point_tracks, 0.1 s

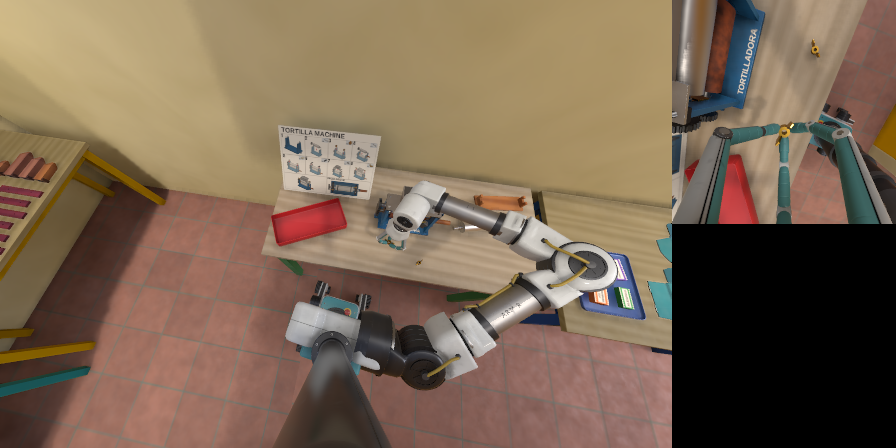R 210 72 895, 1 36 93, -37 87 -33, 12, tips 0 -13 199, 12 7 199, -8 5 199. Base. Camera 1019, 0 -36 -93
0: (394.9, 231.3, 0.783)
1: (388.7, 237.5, 0.900)
2: (386.4, 244.5, 0.890)
3: (0.000, -0.013, 0.199)
4: (0.012, 0.007, 0.199)
5: (-0.008, 0.005, 0.199)
base: (0.000, 0.000, 0.000)

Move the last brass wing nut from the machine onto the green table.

0: (390.7, 242.3, 0.837)
1: (385.0, 248.2, 0.952)
2: (383.6, 252.5, 0.945)
3: (0.000, -0.006, 0.197)
4: (0.001, 0.000, 0.195)
5: (0.002, 0.000, 0.195)
